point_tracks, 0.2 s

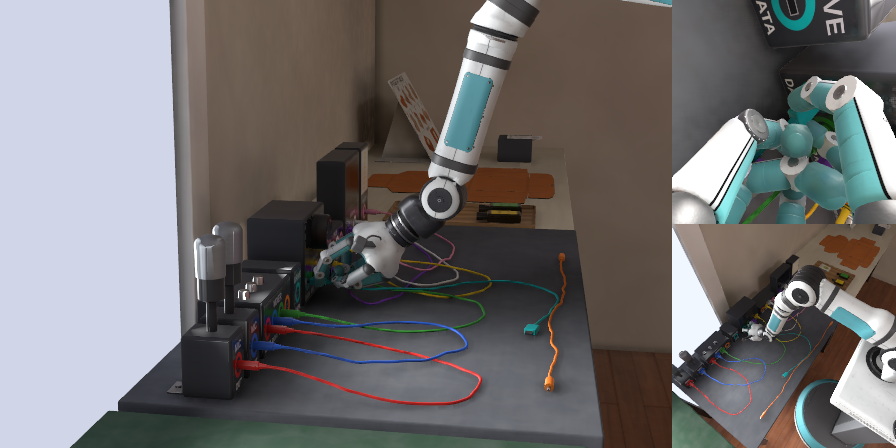R -11 105 1790, -74 59 31, 2 -45 89, 21, tips 0 14 125, 20 -8 144, 10 20 145, 16 -10 104, 22 8 81. Base. Camera 519, 0 -98 -21
0: (381.9, 243.4, 1.753)
1: (328.4, 290.9, 1.772)
2: (328.9, 278.9, 1.808)
3: (0.000, 0.014, 0.125)
4: (0.020, -0.008, 0.144)
5: (0.010, 0.020, 0.145)
6: (0.016, -0.010, 0.104)
7: (0.022, 0.008, 0.081)
base: (0.000, 0.000, 0.000)

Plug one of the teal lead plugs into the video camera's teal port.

0: (381.8, 243.3, 1.753)
1: (328.1, 293.3, 1.764)
2: (328.9, 276.2, 1.816)
3: (0.000, 0.028, 0.102)
4: (0.030, -0.011, 0.143)
5: (0.016, 0.028, 0.143)
6: (0.012, -0.017, 0.094)
7: (0.020, 0.007, 0.094)
